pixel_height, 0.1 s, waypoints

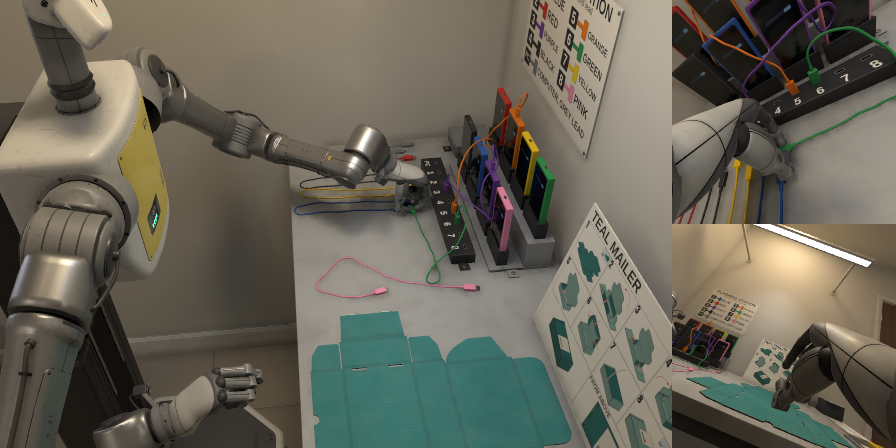R -174 927 663, 81 45 38, 47 -88 2, 9, tips 17 33 122, 18 68 124, 7 47 81, -11 44 71. L 143 1020 1234, 1 100 -5, -95 0 -30, 0, tips 18 -40 121, 19 -63 122, 7 -48 68, -11 -47 60. Base. Camera 1025, -3 65 76, 100 4 0

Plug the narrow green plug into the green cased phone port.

R256386097501500499501t500500500i500500500m500500500r500500500 L410207013500499500500t503470483i506529480m500501501r500500500 B500500500
